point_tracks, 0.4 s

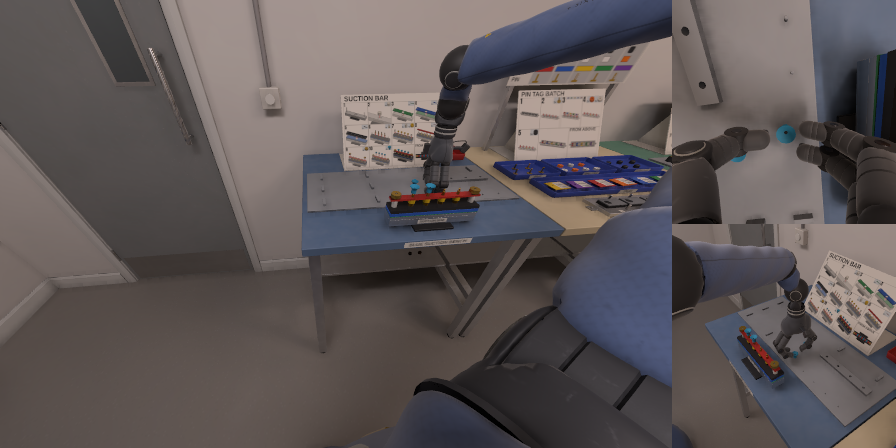R 324 -125 788, 1 78 62, -9 62 -78, 32, tips 0 -28 158, 15 26 160, -15 26 160. Base. Camera 428, 0 -78 -63
0: (437.6, 153.5, 0.713)
1: (426.5, 183.4, 0.808)
2: (429.8, 190.8, 0.768)
3: (0.000, -0.028, 0.158)
4: (0.015, 0.026, 0.160)
5: (-0.015, 0.026, 0.160)
base: (0.000, 0.000, 0.000)

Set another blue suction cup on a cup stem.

0: (436.4, 156.2, 0.718)
1: (425.5, 185.6, 0.814)
2: (428.8, 193.1, 0.773)
